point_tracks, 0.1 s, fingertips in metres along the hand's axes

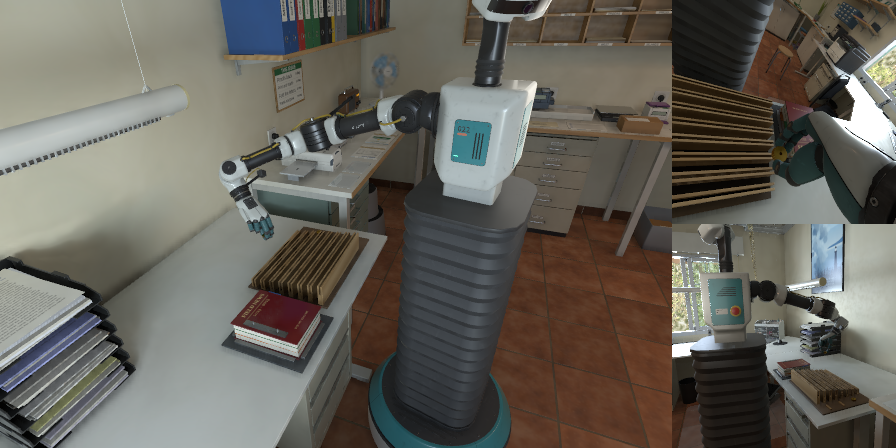R -240 33 1257, 14 85 51, 64 32 -70, 17, tips 15 31 124, 24 64 125, 6 63 125, -10 43 56, -22 42 51. Base. Camera 864, -4 -86 -51
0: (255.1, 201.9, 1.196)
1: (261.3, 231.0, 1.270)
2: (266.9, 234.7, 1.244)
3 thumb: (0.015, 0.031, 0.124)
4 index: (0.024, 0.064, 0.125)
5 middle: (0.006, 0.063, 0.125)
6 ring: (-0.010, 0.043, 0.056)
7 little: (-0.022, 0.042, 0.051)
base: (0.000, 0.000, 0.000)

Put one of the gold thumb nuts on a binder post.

0: (255.2, 201.6, 1.195)
1: (262.5, 231.5, 1.264)
2: (265.9, 233.8, 1.248)
3 thumb: (0.018, 0.048, 0.119)
4 index: (0.021, 0.054, 0.122)
5 middle: (0.006, 0.055, 0.122)
7 little: (-0.021, 0.041, 0.051)
base: (0.035, 0.021, 0.077)
